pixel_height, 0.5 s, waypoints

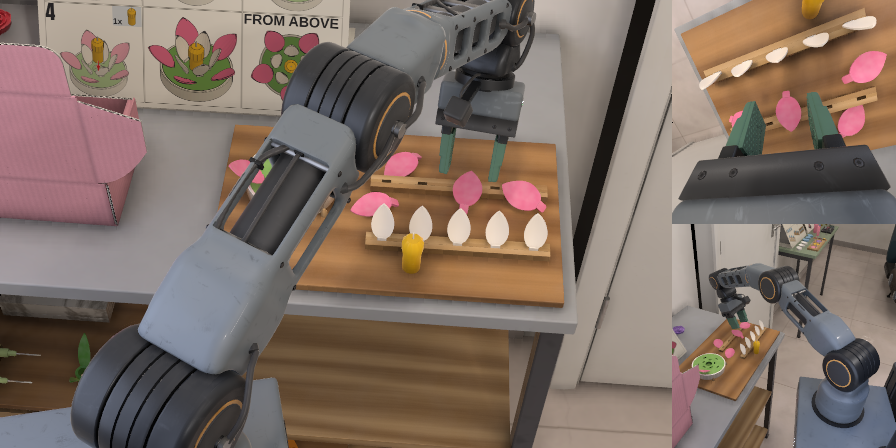R 160 980 900, -11 89 -44, -97 0 24, 49. Camera 1069, 0 77 64, 100 0 0

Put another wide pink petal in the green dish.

R466186044501500499500
